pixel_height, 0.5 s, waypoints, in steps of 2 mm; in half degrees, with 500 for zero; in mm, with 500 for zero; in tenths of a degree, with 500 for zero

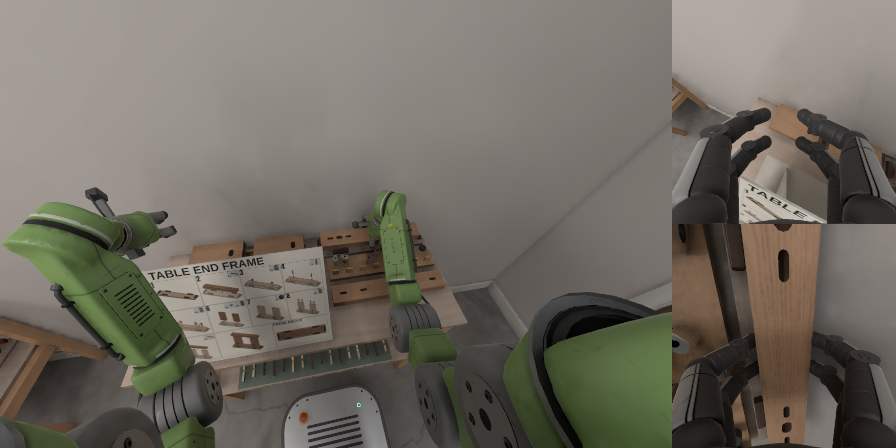R 132 671 533, -8 94 34, -15 -35 93, 52, tips 18 -34 146, 18 34 146, -18 34 146, -18 -35 146. L -432 407 329, -35 71 61, 84 -6 55, 29, tips 18 22 147, 18 -22 147, -18 -22 147, -18 22 147. Base. Camera 1585, 0 75 66, 100 0 0

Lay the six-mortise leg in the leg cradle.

R370235453490500496486t500532489i500456482m500457482r500544482 L150231589500500500499i500500500m500500500r500501500 B500500500
